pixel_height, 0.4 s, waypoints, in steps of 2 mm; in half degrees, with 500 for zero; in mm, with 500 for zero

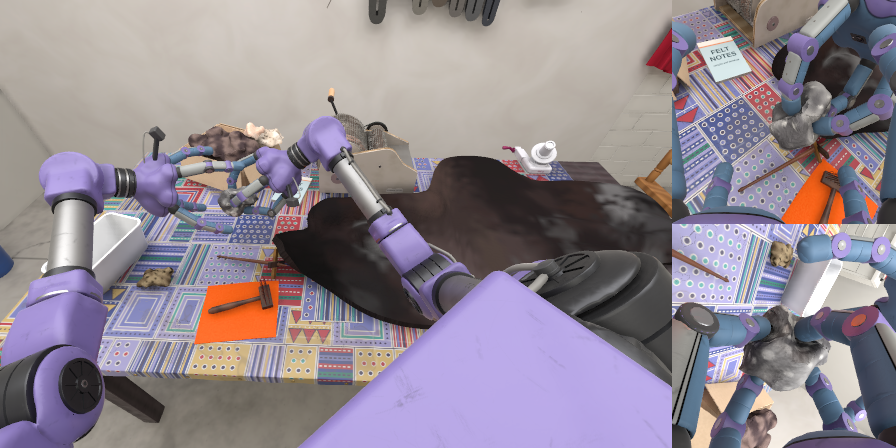R -243 519 611, -80 58 -12, -57 -70 44, 40, tips 0 -31 176, 28 -1 175, 0 29 176, -27 1 175. L -296 484 608, 67 50 54, 67 -73 -15, 192, tips 0 108 180, 110 0 179, 0 -104 181, -110 0 179. Camera 1532, 0 71 71, 100 0 0

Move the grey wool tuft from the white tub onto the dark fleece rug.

R241198507500500500484t500506498i493501497m500492497r508499498 L214188525500500500503t500496499i494500500m500501497r506500500
